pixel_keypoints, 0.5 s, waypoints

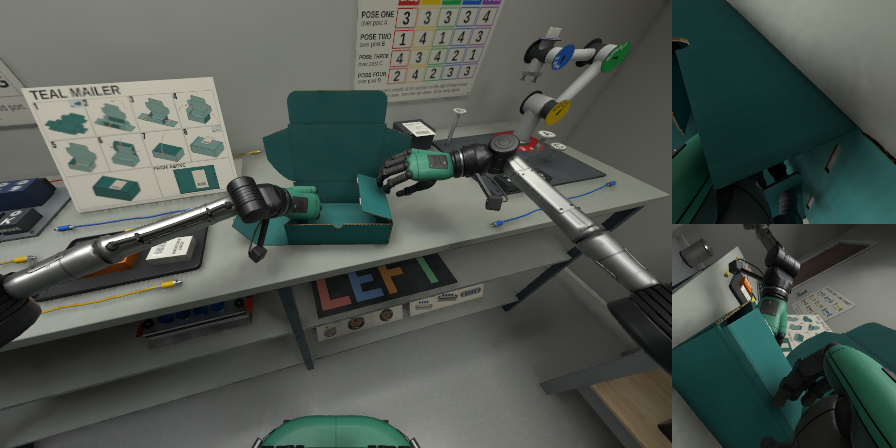R 136 -82 544, -52 31 79, -85 -18 -49, 36, tips 15 17 124, 20 60 121, 4 77 125, -12 77 122, -28 80 109. L -88 -41 597, -19 -12 97, -98 -8 -21, 0, tips 19 -33 108, 20 -49 107, 6 -47 65, -11 -43 56, -22 -42 51. Base. Head 0 36. Camera 415, 0 -70 -71

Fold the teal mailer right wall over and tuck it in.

R593413510562456515540445499t500500500i501533504m500500500r500501500l500500500 L471483502465477504470478501t498484489i501504497m501502498r500500500l501500500 B500500500
